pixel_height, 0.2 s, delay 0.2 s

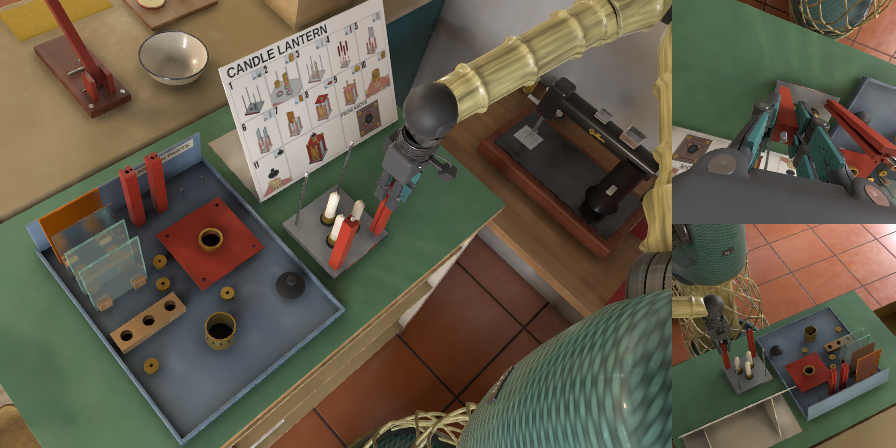R 261 888 621, -1 100 0, -72 -1 -69, 22. Base. Camera 1056, 14 85 51, 99 -17 0

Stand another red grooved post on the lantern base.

R391193161500500500491 B500500500
